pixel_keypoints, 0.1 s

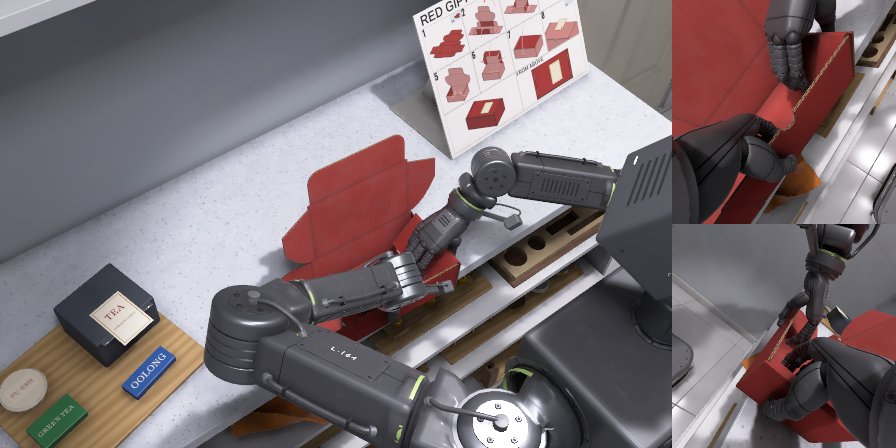R 174 71 1386, -5 64 77, -84 38 -37, 48, tips 13 13 105, 17 72 105, 4 73 105, -11 70 102, -23 71 92. L 87 159 1329, 7 77 63, 29 59 -75, 31, tips 18 -37 102, 17 -79 106, 3 -81 105, -10 -81 102, -23 -80 90. Base. Camera 2021, 1 -61 -79

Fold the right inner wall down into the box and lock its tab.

R608498509611552507585571509t500505499i500495500m500495500r501499500l500496499 L547564508554658506545631504t500494498i500498500m500497500r500500500l500499500 B500500500
